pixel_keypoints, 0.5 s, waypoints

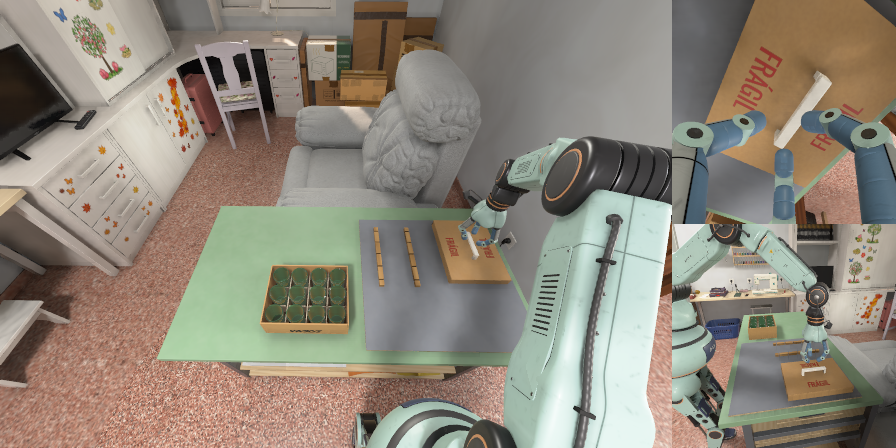R 452 41 822, -1 64 77, 100 1 1, 36, tips 0 -26 147, 22 13 146, -22 13 146. Base. Camera 1567, 0 -64 -77

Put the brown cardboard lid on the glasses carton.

R657483523632519522646519521t500500499i500500500m500500500 B500500500
